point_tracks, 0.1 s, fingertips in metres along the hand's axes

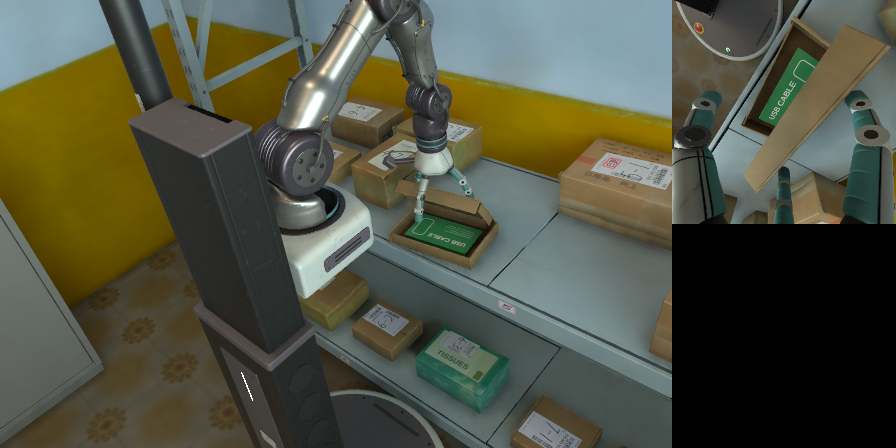R 207 -54 1205, 16 78 61, 58 -57 58, 119, tips 0 -70 122, 60 35 123, -61 35 123. Camera 845, -15 -78 -60
0: (431.2, 147.8, 1.132)
1: (417.8, 216.1, 1.164)
2: (450.3, 179.5, 1.245)
3 thumb: (0.000, -0.070, 0.122)
4 index: (0.060, 0.035, 0.123)
5 middle: (-0.061, 0.035, 0.123)

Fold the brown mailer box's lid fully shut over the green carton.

0: (424.7, 167.0, 1.130)
1: (411.3, 234.8, 1.163)
2: (444.3, 197.2, 1.243)
4 index: (0.060, 0.036, 0.123)
